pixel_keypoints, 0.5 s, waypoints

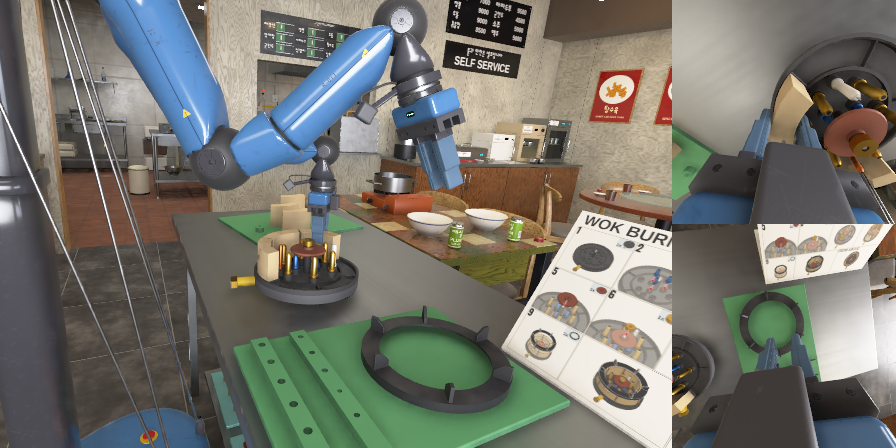R 163 -67 584, 34 91 22, 42 6 -90, 22. L -43 32 1030, -7 96 27, -21 25 -95, 38. Base. Camera 1226, 7 -96 -27

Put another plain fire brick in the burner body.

R584315500597433503618431496 L485426491480498491485490491 B500500500
